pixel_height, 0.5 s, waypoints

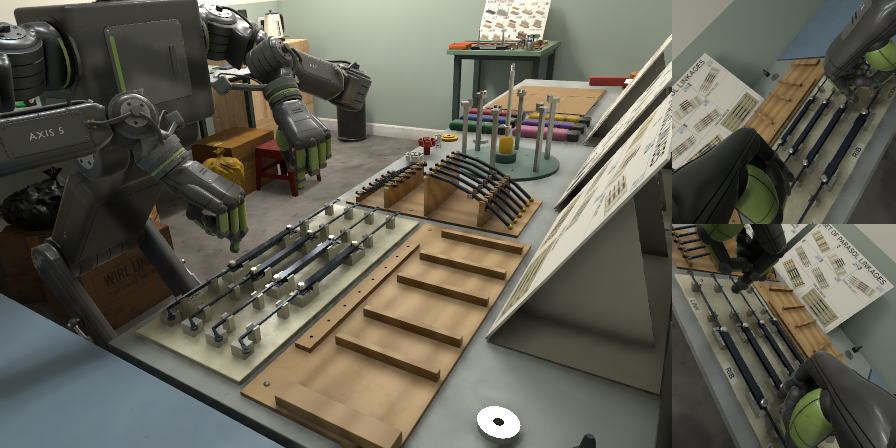R -191 351 694, -3 100 0, 99 3 -11, 0, tips 21 44 80, 15 60 127, 6 43 74, -10 40 67, -23 39 60. L -81 313 841, 0 100 1, -54 -1 84, 0, tips 21 -44 80, 17 -48 125, 6 -43 74, -10 -40 66, -22 -39 60. Base. Camera 420, -2 43 90, 100 6 0

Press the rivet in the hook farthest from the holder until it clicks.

R206224127499523498500t500500500i502488497m500500500r500500500l500500500 L318164130499483500500t500500500i500499500m500500500r500500500l500500500 B500500500
